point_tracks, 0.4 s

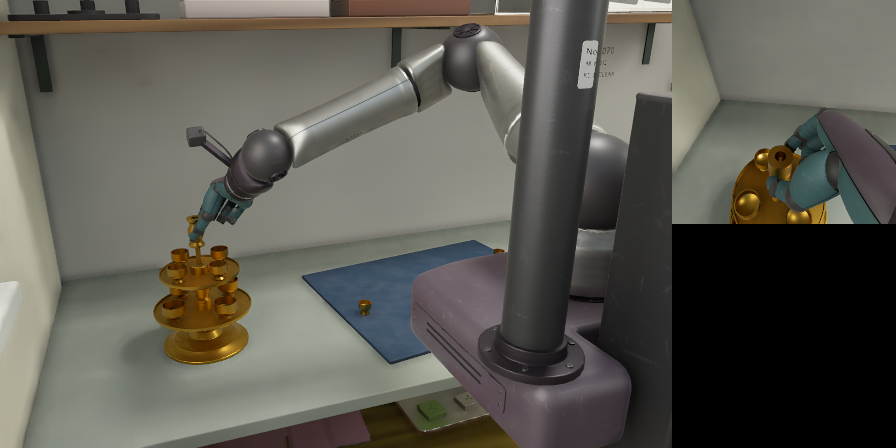R -243 10 1009, -56 79 26, -11 -38 92, 12, tips 16 27 124, 15 64 125, 7 45 63, -10 43 56, -22 41 51. Base. Camera 569, -1 -94 -34
0: (231.1, 173.3, 0.978)
1: (194.8, 232.5, 0.995)
2: (196.8, 225.2, 1.024)
3: (0.016, 0.027, 0.124)
4: (0.015, 0.064, 0.125)
5: (0.007, 0.045, 0.063)
6: (-0.010, 0.043, 0.056)
7: (-0.022, 0.041, 0.051)
base: (0.000, 0.000, 0.000)

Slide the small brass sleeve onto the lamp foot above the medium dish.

0: (232.7, 194.0, 0.991)
1: (197.2, 250.5, 1.013)
2: (198.4, 245.7, 1.031)
3: (0.017, 0.042, 0.120)
4: (0.017, 0.048, 0.120)
5: (0.006, 0.045, 0.064)
6: (-0.011, 0.042, 0.056)
